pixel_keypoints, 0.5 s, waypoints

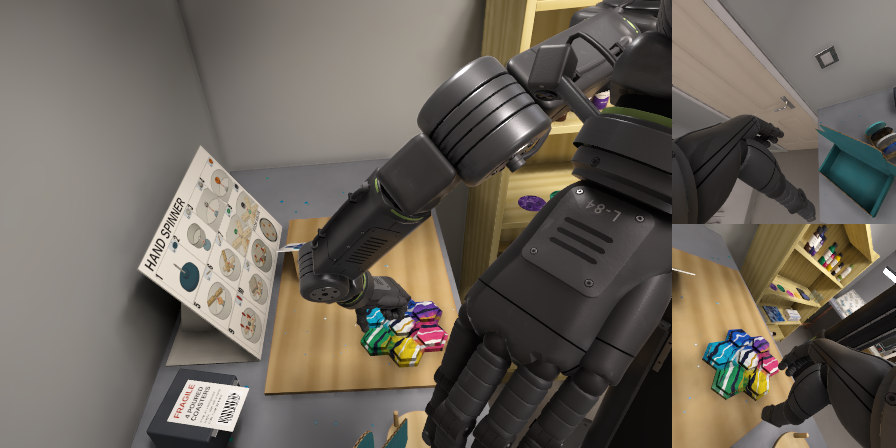R 76 159 777, 9 78 61, 86 -38 35, 48, tips 13 8 105, 20 69 105, 5 69 105, -8 34 56, -18 32 50. L 94 86 250, 10 78 61, 82 -42 40, 81, tips 13 10 103, 18 -89 104, 3 -90 105, -11 -90 102, -24 -88 86. Base. Camera 749, -10 -78 -61

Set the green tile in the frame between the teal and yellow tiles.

done
